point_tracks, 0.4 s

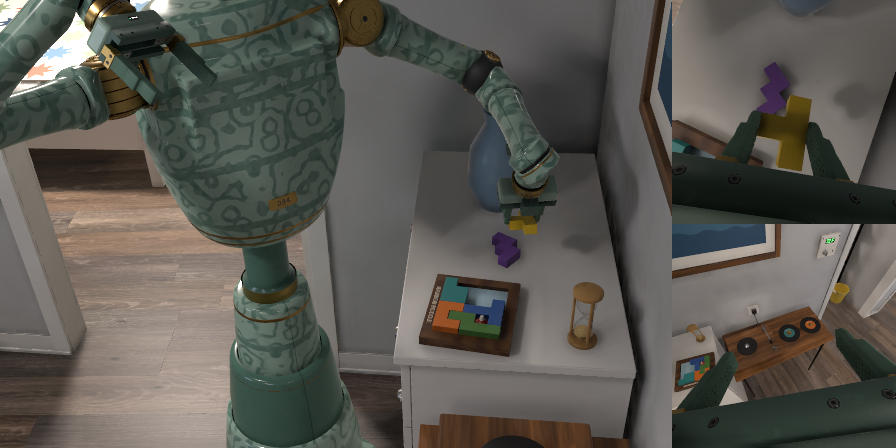R -209 -187 1096, 71 69 -15, -48 32 -82, 110. L 387 -15 1707, 8 50 86, 100 -7 -6, 50. Base. Camera 1118, -7 -82 -57
0: (118.9, 24.6, 1.113)
1: (208.4, 75.2, 1.149)
2: (146.7, 92.4, 1.043)
10: (527.5, 184.5, 1.603)
11: (537.6, 214.6, 1.705)
12: (503.6, 216.8, 1.709)
base: (0.000, 0.000, 0.000)

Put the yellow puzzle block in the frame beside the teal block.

0: (118.7, 25.0, 1.113)
1: (208.2, 75.6, 1.148)
2: (146.5, 92.9, 1.042)
10: (521.3, 204.7, 1.603)
11: (512.8, 230.8, 1.715)
12: (489.9, 240.8, 1.693)
